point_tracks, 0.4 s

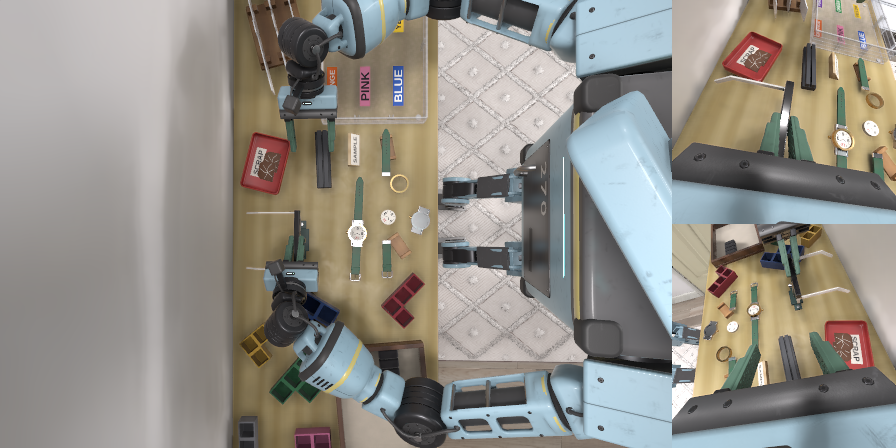R -50 -168 819, 3 72 69, -100 0 5, 70. L -91 42 887, 3 -73 68, 100 1 -3, 12. Base. Camera 1810, -4 -1 -100
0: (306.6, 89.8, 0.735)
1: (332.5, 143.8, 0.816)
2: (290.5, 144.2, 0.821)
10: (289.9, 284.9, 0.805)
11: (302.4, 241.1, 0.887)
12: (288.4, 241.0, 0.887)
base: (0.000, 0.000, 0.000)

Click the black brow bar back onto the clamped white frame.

0: (304.7, 89.7, 0.736)
1: (330.8, 143.7, 0.817)
2: (288.9, 144.1, 0.821)
10: (289.7, 283.5, 0.809)
11: (300.1, 241.2, 0.894)
12: (291.5, 241.1, 0.894)
